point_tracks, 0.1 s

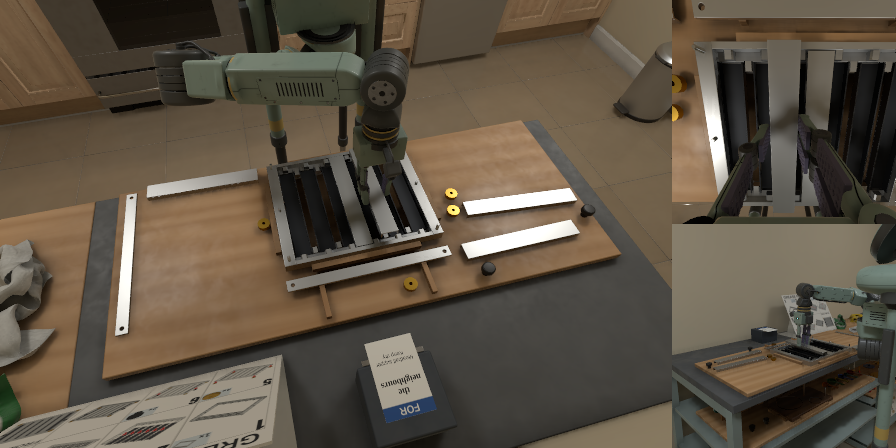R 79 -71 764, 2 59 81, -97 20 -12, 33. Base. Camera 1556, -1 -55 -84
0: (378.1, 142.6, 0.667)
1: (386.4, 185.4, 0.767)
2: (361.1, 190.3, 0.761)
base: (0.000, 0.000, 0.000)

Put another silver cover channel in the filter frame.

0: (377.9, 144.0, 0.670)
1: (384.5, 186.8, 0.769)
2: (362.9, 191.0, 0.764)
